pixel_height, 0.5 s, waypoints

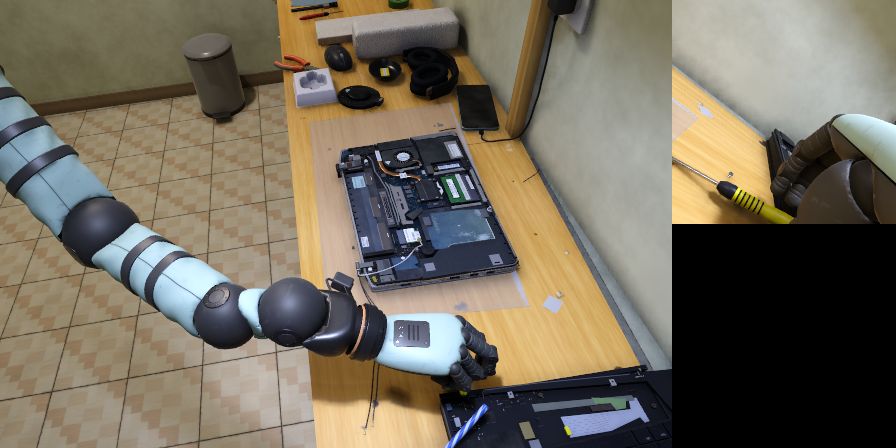R 113 579 285, 48 87 -11, 87 -49 -4, 26, tips 15 27 124, 22 68 125, 5 67 125, -11 40 66, -27 38 60. Base. Camera 610, -6 73 69, 100 8 0

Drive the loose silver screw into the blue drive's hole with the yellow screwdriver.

R462368029500500500498t500501500i500498500m500498500r500500500l500500500 B500500500
